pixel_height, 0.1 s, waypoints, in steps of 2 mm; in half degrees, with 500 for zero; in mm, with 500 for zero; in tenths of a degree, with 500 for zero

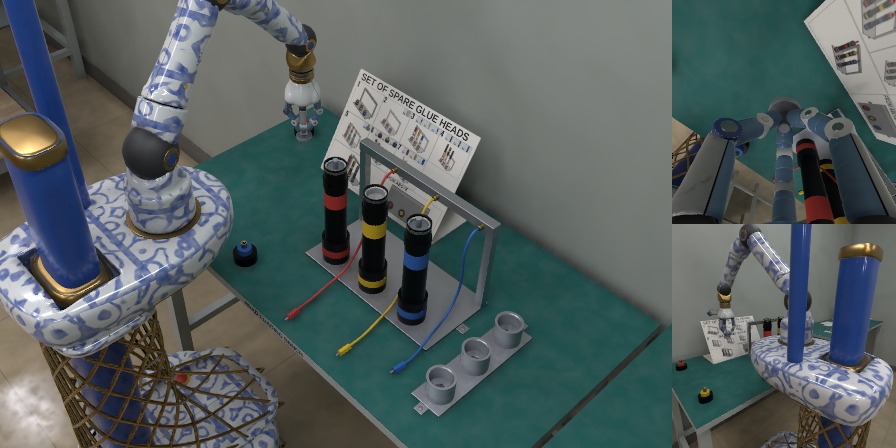R -88 1189 1644, 0 100 1, 88 1 -47, 7, tips 0 -12 146, 11 6 146, -9 6 147. Base. Camera 2132, 0 68 73, 100 0 0

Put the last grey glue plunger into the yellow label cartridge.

R313126489499499500493t500511495i486494492m513490492 B500501500
